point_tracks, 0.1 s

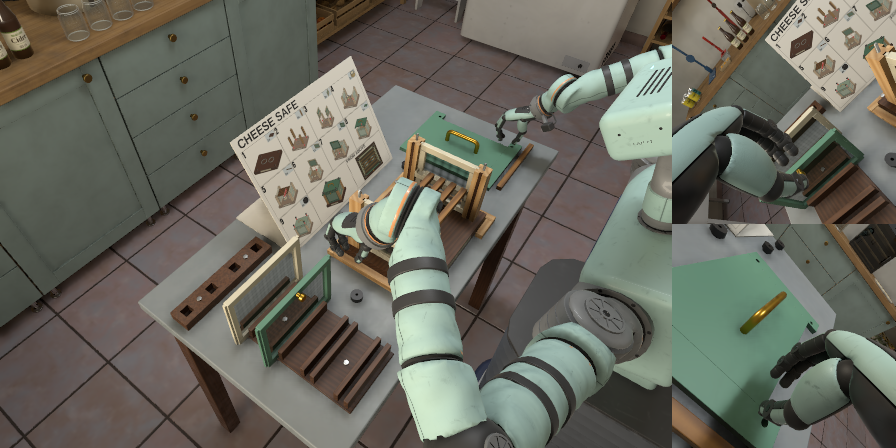R 473 -235 1345, 1 65 76, -80 -45 40, 22, tips 12 22 104, 20 57 105, 6 57 105. L 24 47 802, 0 65 76, 80 46 -39, 18, tips 12 -24 105, 20 -55 105, 5 -55 105. Base. Camera 917, 0 -65 -76
0: (519.3, 100.7, 1.254)
1: (514.4, 140.4, 1.336)
2: (499.9, 134.5, 1.353)
3: (0.012, 0.022, 0.104)
4: (0.020, 0.057, 0.105)
5: (0.006, 0.057, 0.105)
10: (351.4, 201.8, 0.711)
11: (359.1, 257.3, 0.795)
12: (340.4, 246.1, 0.810)
13: (0.012, -0.024, 0.105)
14: (0.020, -0.055, 0.105)
15: (0.005, -0.055, 0.105)
base: (0.000, 0.000, 0.000)

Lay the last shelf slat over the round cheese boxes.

0: (518.4, 100.9, 1.256)
1: (513.6, 140.6, 1.339)
2: (499.2, 134.7, 1.355)
10: (350.0, 201.1, 0.713)
11: (358.0, 256.5, 0.797)
12: (339.3, 245.4, 0.812)
13: (0.013, -0.023, 0.105)
15: (0.005, -0.054, 0.105)
base: (-0.037, 0.027, -0.002)
